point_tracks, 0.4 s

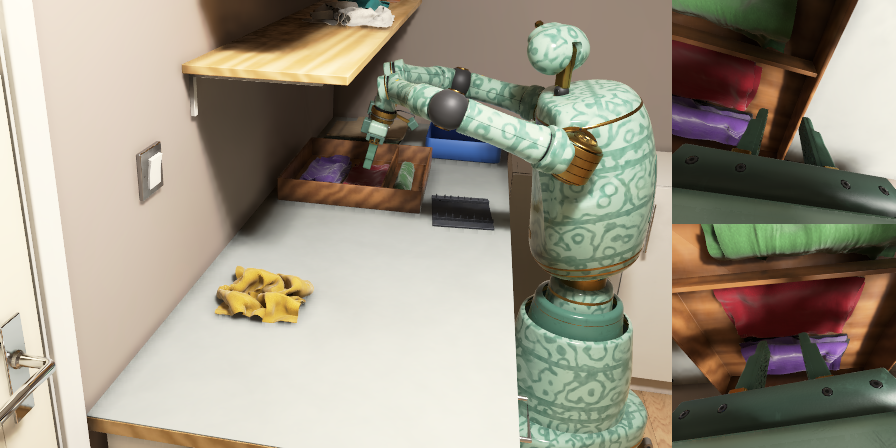R 113 -246 2153, -28 87 42, -5 42 -91, 38. L 90 -171 1976, -26 87 41, -17 38 -91, 41. Base. Camera 740, 3 -92 -39
0: (385.3, 102.4, 2.103)
1: (373.1, 137.1, 2.179)
2: (373.0, 143.3, 2.126)
10: (380.5, 119.5, 1.927)
11: (366.3, 163.8, 1.949)
12: (369.2, 157.1, 2.004)
base: (0.000, 0.000, 0.000)

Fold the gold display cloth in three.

0: (385.3, 102.4, 2.102)
1: (373.0, 137.1, 2.179)
2: (372.9, 143.3, 2.126)
10: (380.5, 119.5, 1.926)
11: (366.3, 163.8, 1.948)
12: (369.2, 157.2, 2.003)
base: (-0.001, 0.100, -0.003)
